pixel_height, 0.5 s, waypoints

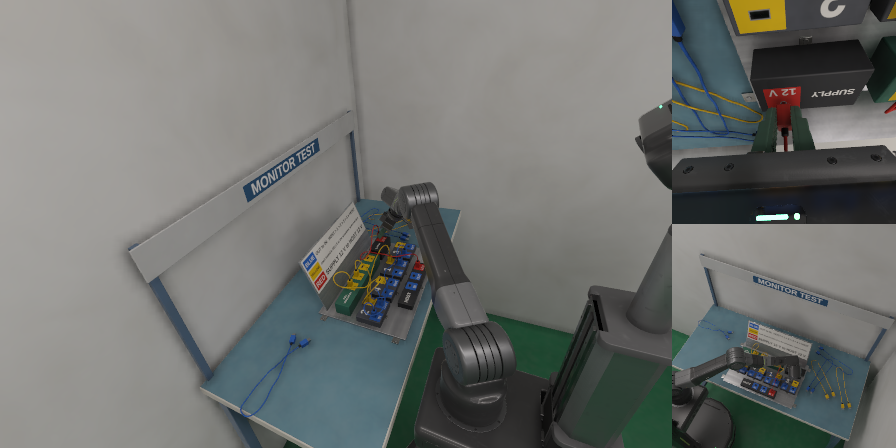R 100 836 1216, -46 86 23, -45 0 -89, 15. Base. Camera 920, -7 52 85, 99 13 0

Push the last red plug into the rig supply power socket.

R380236070499500499485 B500500500
